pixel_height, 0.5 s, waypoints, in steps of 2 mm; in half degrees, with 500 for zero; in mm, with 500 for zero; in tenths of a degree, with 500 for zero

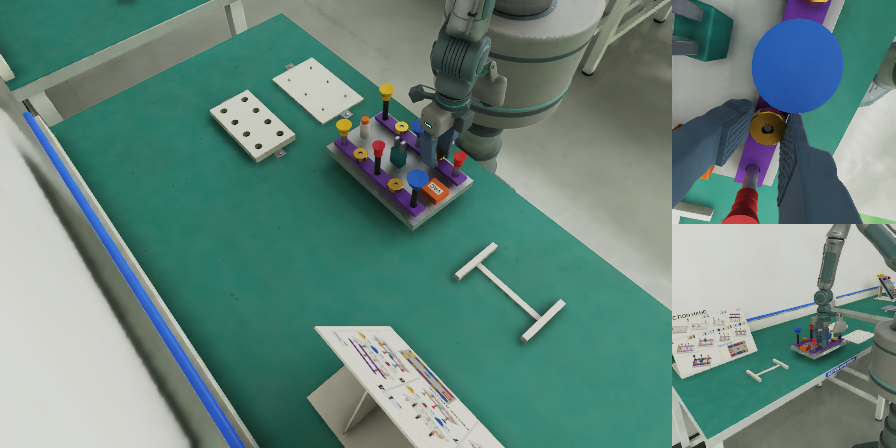R 196 756 665, 3 100 2, 75 -4 66, 27. Base. Camera 1652, -3 84 54, 100 3 0

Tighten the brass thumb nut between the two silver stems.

R441151448500502500515
